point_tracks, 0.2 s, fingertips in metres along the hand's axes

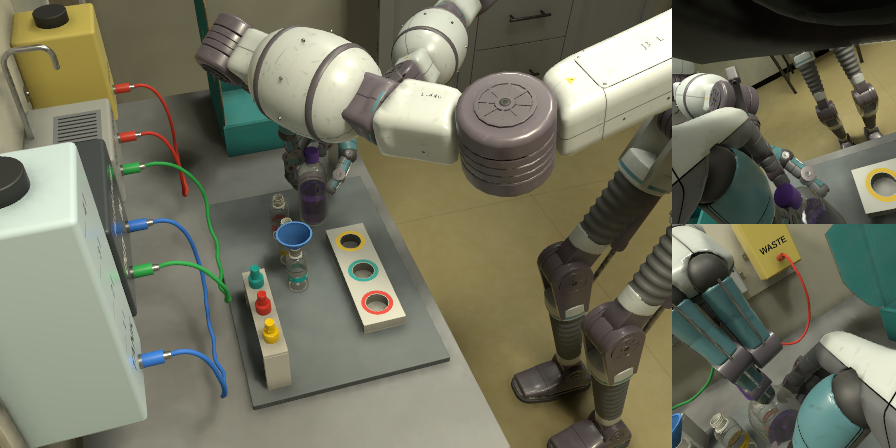R -40 -79 1279, -26 93 -27, -95 -20 24, 46, tips 21 25 153, 30 91 155, 6 91 154. L -45 -128 1231, 2 73 68, -85 37 -38, 11, tips 21 -35 154, 23 -79 155, 9 -54 93. Base. Camera 901, -2 -74 -67
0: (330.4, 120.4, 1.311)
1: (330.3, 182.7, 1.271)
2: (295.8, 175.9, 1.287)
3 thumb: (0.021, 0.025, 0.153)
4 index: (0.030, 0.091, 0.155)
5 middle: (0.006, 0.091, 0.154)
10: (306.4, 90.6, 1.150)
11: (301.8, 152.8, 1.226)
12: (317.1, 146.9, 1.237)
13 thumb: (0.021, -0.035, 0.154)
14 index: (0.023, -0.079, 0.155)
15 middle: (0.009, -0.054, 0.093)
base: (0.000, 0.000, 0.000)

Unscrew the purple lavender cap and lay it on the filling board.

0: (330.2, 121.0, 1.311)
1: (326.1, 182.5, 1.273)
2: (299.3, 177.2, 1.286)
3 thumb: (0.022, 0.060, 0.143)
4 index: (0.029, 0.067, 0.148)
5 middle: (0.007, 0.080, 0.152)
10: (306.4, 90.6, 1.150)
11: (304.6, 151.8, 1.228)
12: (314.4, 147.9, 1.235)
13 thumb: (0.022, -0.036, 0.153)
14 index: (0.023, -0.077, 0.155)
